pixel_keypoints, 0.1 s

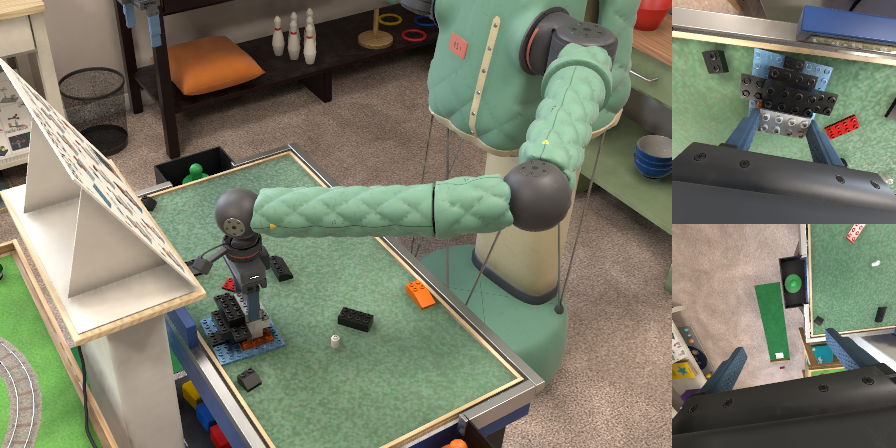R -426 -426 1899, -1 79 61, 60 49 -63, 110. L -168 147 1617, -1 79 61, -41 -55 72, 62. Base. Camera 1198, 1 -79 -61

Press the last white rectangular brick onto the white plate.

R300139500 L407549505404605503418640507 B500500500
